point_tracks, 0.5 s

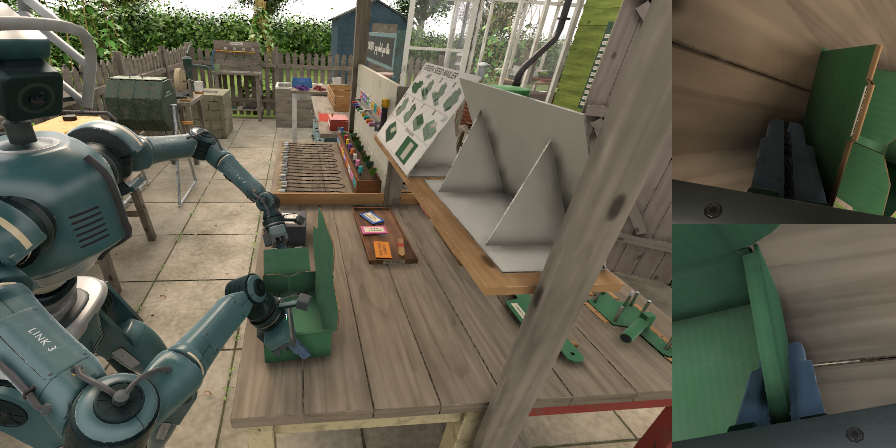R -72 279 785, 49 71 51, 20 48 -85, 9. L -146 129 1063, 30 94 -15, 18 -22 -96, 3. Base. Camera 648, 5 -88 -48
0: (271.4, 317.8, 0.723)
1: (301.9, 343.7, 0.797)
2: (303.4, 354.0, 0.772)
10: (275.1, 228.4, 1.081)
11: (286.4, 265.7, 1.052)
12: (286.0, 266.4, 1.074)
base: (0.000, 0.000, 0.000)

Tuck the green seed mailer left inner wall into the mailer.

0: (271.9, 323.0, 0.728)
1: (303.6, 349.4, 0.797)
2: (304.6, 356.6, 0.780)
10: (264.2, 220.7, 1.029)
11: (285.8, 254.1, 0.985)
12: (284.8, 257.5, 1.047)
